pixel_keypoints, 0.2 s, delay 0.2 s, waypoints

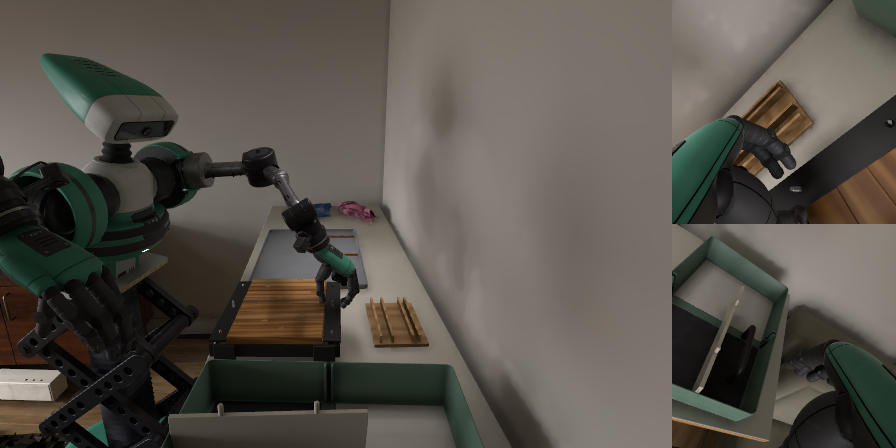R -298 129 481, -1 95 30, 98 7 -18, 96, tips 15 -12 123, 21 106 124, 4 106 125, -13 107 122, -28 104 102. L -4 178 958, -14 92 37, -99 -14 -1, 34, tips 15 -21 124, 24 -70 125, 6 -69 125, -11 -42 56, -22 -42 51. Base. Camera 566, 0 -95 -30

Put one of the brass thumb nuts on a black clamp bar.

R230518500208653498293668501t500500500i500500500r500500500 L504543500484608500510614500t500502500i500494500m500494500r501502505l501502506 B500500500
